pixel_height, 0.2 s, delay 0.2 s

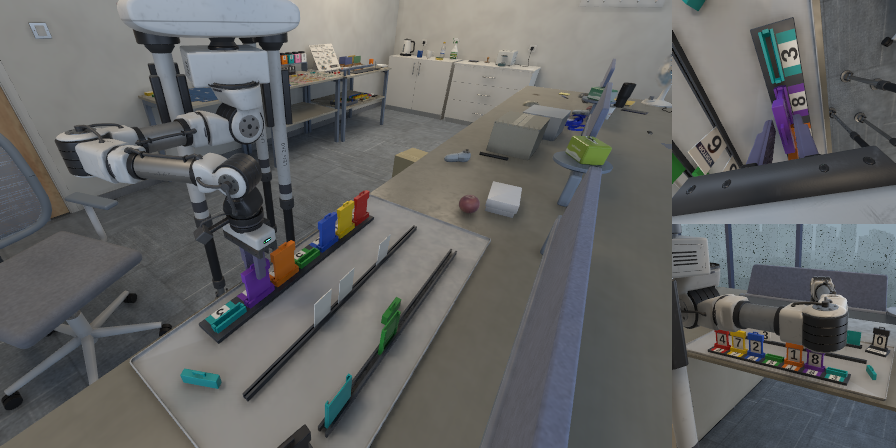R -166 464 498, 1 100 0, -79 0 61, 26. Base. Camera 567, 1 56 83, 100 -2 0

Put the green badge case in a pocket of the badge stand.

R254265113500500500500 B500500500
